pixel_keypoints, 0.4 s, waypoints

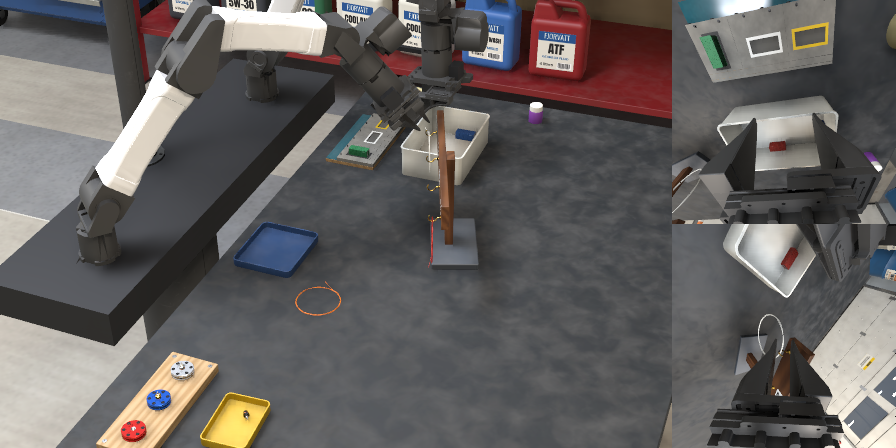R 150 -182 1989, 66 64 39, 74 -64 -21, 19. L 158 -220 2184, 7 85 53, 45 -50 74, 75. Camera 1133, -4 -83 -56

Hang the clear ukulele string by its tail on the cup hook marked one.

R513249491539345494578291488 L578246500
